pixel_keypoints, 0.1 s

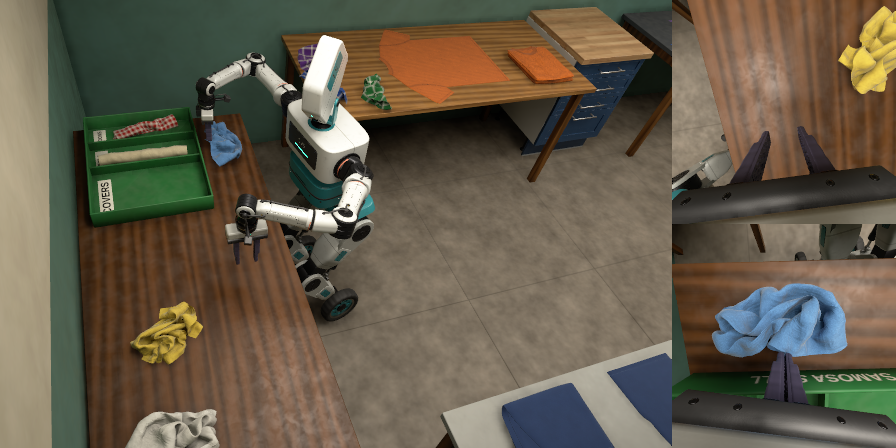R -554 -379 2314, -12 66 74, 16 75 -64, 2. L -304 117 1798, -13 66 74, -94 15 -30, 50. Base. Camera 1606, 12 -66 -74

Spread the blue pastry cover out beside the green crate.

R372328491373361490373363493 L410516500 B500500500
